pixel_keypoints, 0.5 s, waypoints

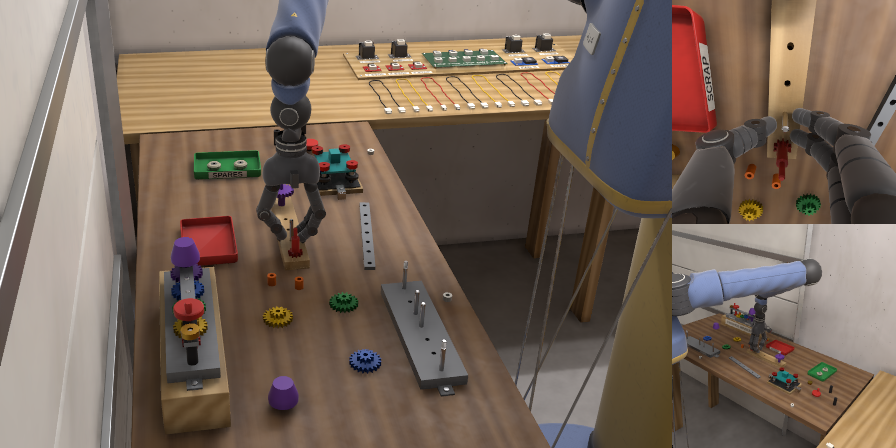R -90 12 1706, -2 86 51, 98 -8 18, 18, tips 0 -21 177, 15 20 178, -15 19 178. Base. Camera 915, 2 -87 -50

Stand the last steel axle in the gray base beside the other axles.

R455433502448512502463510502t500505500i500496500m500497500 B500500500
